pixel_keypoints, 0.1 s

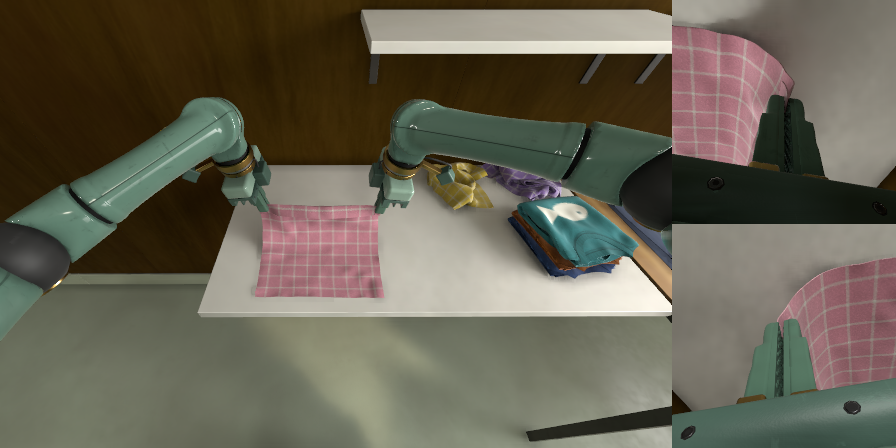R 97 -38 585, -14 53 84, -1 85 -53, 2. L -160 -42 587, 13 53 84, 1 -84 54, 3. Base. Head 0 48. Camera 1279, 0 -67 -74

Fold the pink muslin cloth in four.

R561416498542469495543478501 L403413498427467495426475501
